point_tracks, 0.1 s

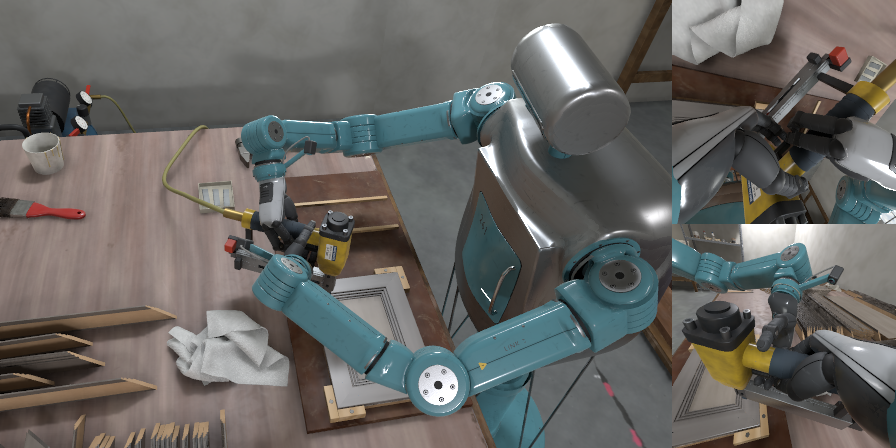R -76 39 1114, 46 75 49, -35 65 -67, 0, tips 14 44 122, 22 51 123, 4 51 122. L -52 34 1094, 31 -65 69, 10 -70 -71, 63, tips 15 -8 124, 21 -85 125, 4 -86 125. Base. Camera 1784, 8 -71 -70
0: (265.3, 195.9, 1.056)
1: (298.5, 239.1, 1.121)
2: (294.5, 245.9, 1.108)
3: (0.014, 0.044, 0.122)
4: (0.022, 0.051, 0.123)
5: (0.004, 0.051, 0.122)
10: (285.1, 285.3, 1.011)
11: (309.8, 225.5, 1.064)
12: (306.8, 254.3, 1.123)
13: (0.015, -0.008, 0.124)
14: (0.021, -0.085, 0.125)
15: (0.004, -0.086, 0.125)
base: (0.000, 0.000, 0.000)

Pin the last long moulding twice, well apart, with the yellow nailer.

0: (264.8, 197.7, 1.064)
1: (297.9, 240.3, 1.130)
2: (293.9, 247.1, 1.116)
3: (0.019, 0.067, 0.112)
4: (0.019, 0.035, 0.115)
5: (0.005, 0.049, 0.120)
10: (285.3, 287.4, 1.020)
11: (309.5, 228.0, 1.074)
12: (306.5, 256.5, 1.133)
14: (0.021, -0.086, 0.125)
